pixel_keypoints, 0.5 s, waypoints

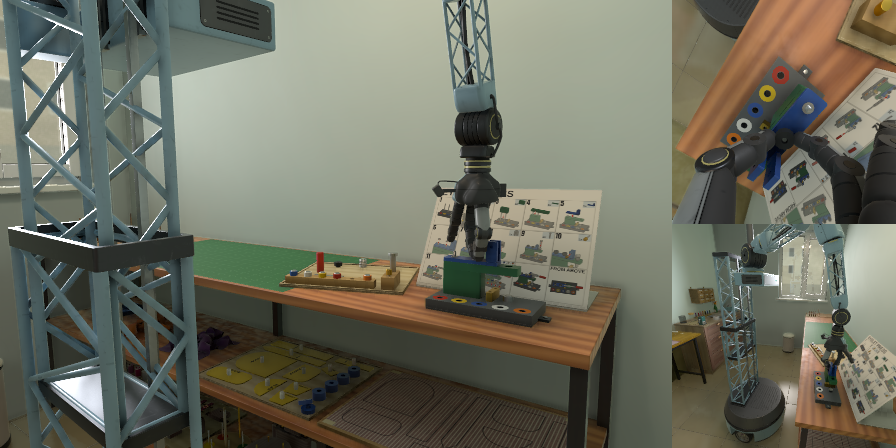R 324 58 1086, 1 99 12, 2 -12 99, 21, tips 0 -23 176, 30 122 160, 0 22 178, -30 123 158. Base. Camera 332, -1 -99 -12

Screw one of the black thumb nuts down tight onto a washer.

R639459500639537508636535492t500531484i500489509m500454473r500485511 B500500500
